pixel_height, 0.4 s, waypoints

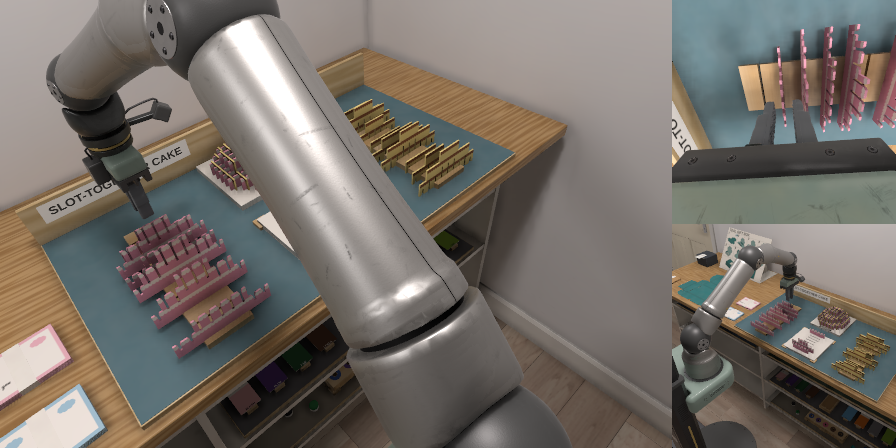R -363 485 580, 1 100 0, 66 -1 -75, 20. Base. Camera 600, -5 69 72, 100 8 0

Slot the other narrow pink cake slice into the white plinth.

R148224072500500501500 B500500500
